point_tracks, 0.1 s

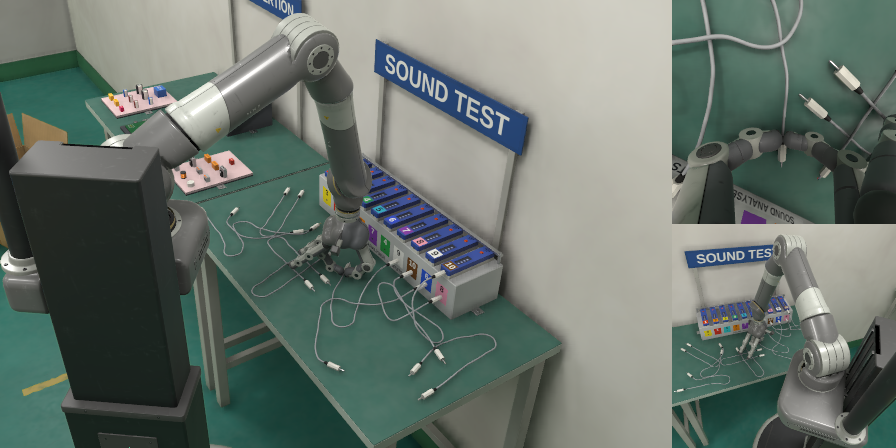R 19 124 1777, -4 81 58, -94 -23 26, 0, tips 0 -14 158, 30 125 157, 0 9 161, -30 123 158. Base. Camera 1912, 1 -82 -57
0: (345.1, 233.9, 1.707)
1: (346.5, 273.4, 1.774)
2: (338.8, 271.4, 1.779)
3: (0.000, -0.014, 0.158)
4: (0.030, 0.125, 0.157)
5: (0.000, 0.009, 0.161)
6: (-0.030, 0.123, 0.158)
base: (0.000, 0.000, 0.000)

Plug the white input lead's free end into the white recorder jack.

0: (345.0, 233.8, 1.707)
1: (346.5, 273.3, 1.774)
2: (338.8, 271.3, 1.779)
3: (0.000, -0.011, 0.156)
4: (0.030, 0.117, 0.164)
5: (0.000, 0.004, 0.158)
6: (-0.030, 0.116, 0.165)
